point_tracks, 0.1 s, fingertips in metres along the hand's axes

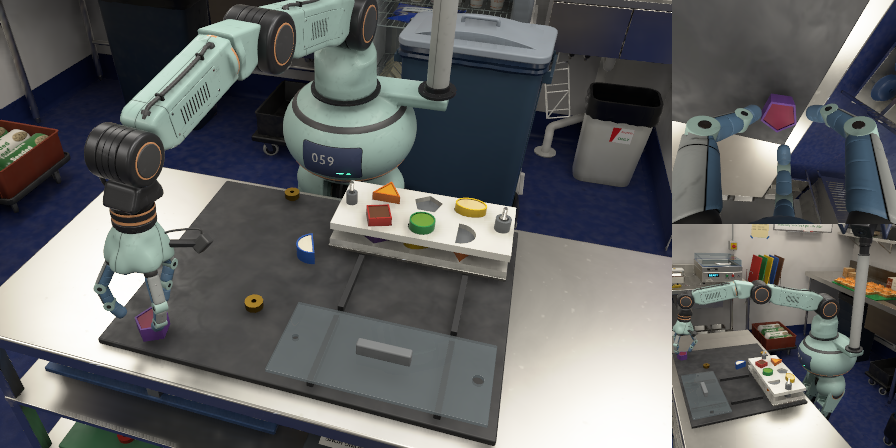R -283 126 898, -5 85 52, -40 46 -80, 59, tips 0 -37 146, 32 19 147, -33 19 147. Base. Camera 711, 0 -79 -61
0: (136.6, 239.9, 0.836)
1: (162.6, 292.8, 0.929)
2: (128.5, 322.7, 0.867)
3 thumb: (0.000, -0.037, 0.146)
4 index: (0.032, 0.019, 0.147)
5 middle: (-0.033, 0.019, 0.147)
base: (0.000, 0.000, 0.000)

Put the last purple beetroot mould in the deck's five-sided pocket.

0: (138.1, 247.3, 0.845)
1: (163.8, 298.9, 0.938)
2: (129.9, 329.1, 0.875)
4 index: (0.032, 0.018, 0.146)
